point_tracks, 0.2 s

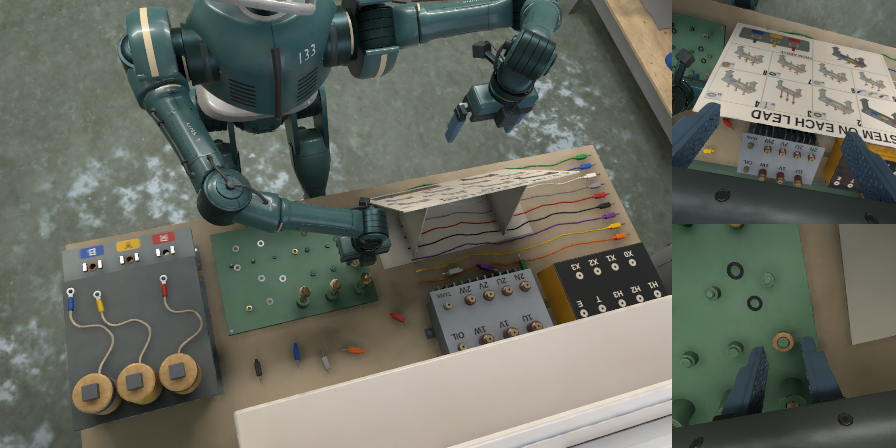R 50 82 1243, -11 37 92, 96 -20 20, 31. L 272 -177 986, -11 38 92, 96 -19 20, 110. Base. Camera 1987, 11 -38 -92
0: (364.3, 240.2, 1.132)
1: (345.6, 259.6, 1.238)
2: (366.1, 255.1, 1.248)
10: (505.1, 89.9, 0.876)
11: (509.7, 123.8, 0.999)
12: (447.2, 134.4, 0.973)
base: (0.000, 0.000, 0.000)

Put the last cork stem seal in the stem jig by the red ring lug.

0: (363.9, 240.9, 1.136)
1: (345.4, 260.3, 1.241)
2: (365.9, 255.8, 1.251)
10: (504.9, 89.8, 0.876)
11: (509.5, 123.7, 0.999)
12: (447.0, 134.3, 0.973)
